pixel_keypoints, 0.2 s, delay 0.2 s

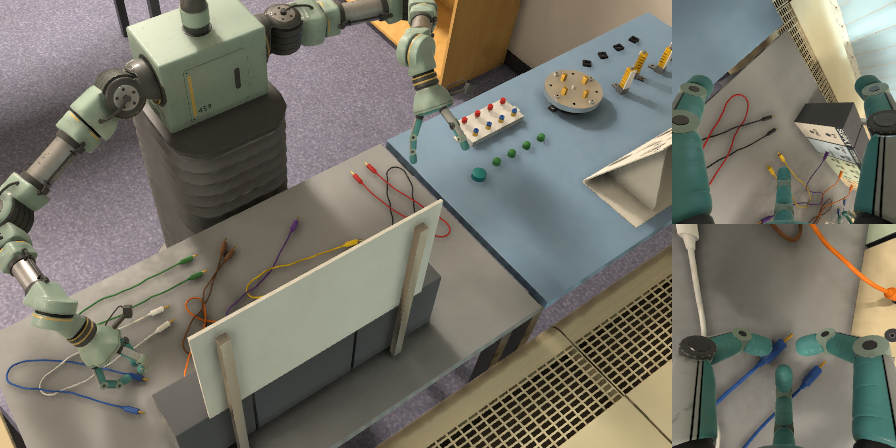R -434 322 1552, 53 62 58, 20 58 -79, 27, tips 0 -22 133, 19 10 133, -19 11 132. L 262 -181 1688, 32 94 15, 35 2 -94, 142, tips 0 82 147, 71 -41 147, -71 -41 147. Base. Camera 2317, 3 -61 -79

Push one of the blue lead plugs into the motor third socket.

R264685510303717507302738511i500500500m500500500 L593313500 B500500500
